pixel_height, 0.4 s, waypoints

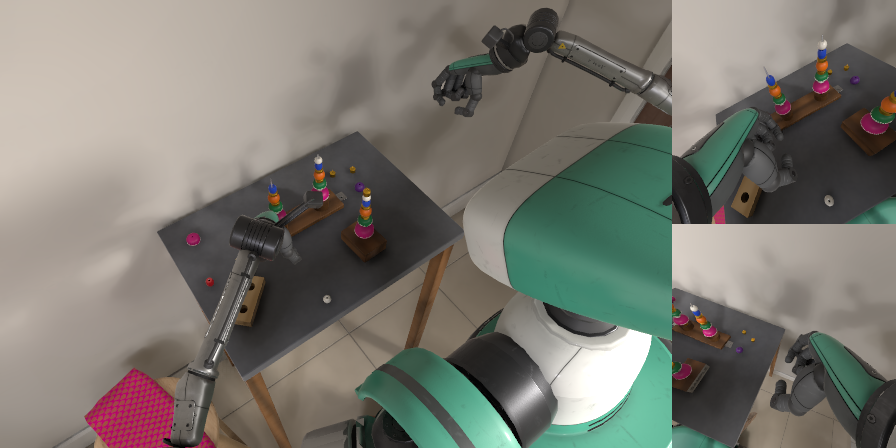R 224 633 751, -26 90 -34, -58 14 80, 17, tips 17 24 106, 17 69 108, 7 44 74, -10 40 66, -21 39 60. L -96 746 492, 32 95 6, 49 -12 -86, 13, tips 18 -27 106, 17 -67 108, 6 -43 74, -10 -40 66, -21 -39 60. Base. Camera 841, -1 81 59, 100 1 0

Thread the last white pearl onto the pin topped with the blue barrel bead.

R447111208500500500499t500500500i499500500m500500500r500500500l500500500 L321292029500508500501t500500500i500500501m500500500r500500500l500500500 B500500500
